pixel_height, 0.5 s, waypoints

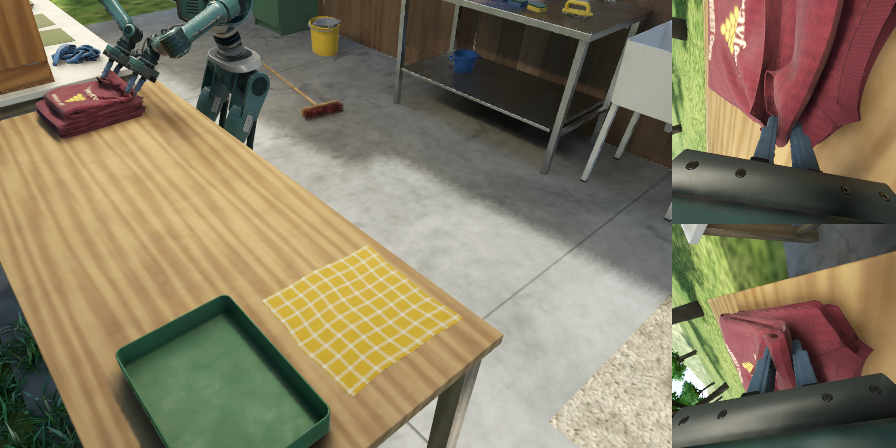R -941 833 2014, -54 71 -46, 53 70 47, 21. L -799 833 1874, -52 72 -46, 54 70 47, 18. Base. Camera 926, 0 62 78, 100 0 0

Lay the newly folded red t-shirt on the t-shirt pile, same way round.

R104076098500500500515 L128089099500500500518 B500500500
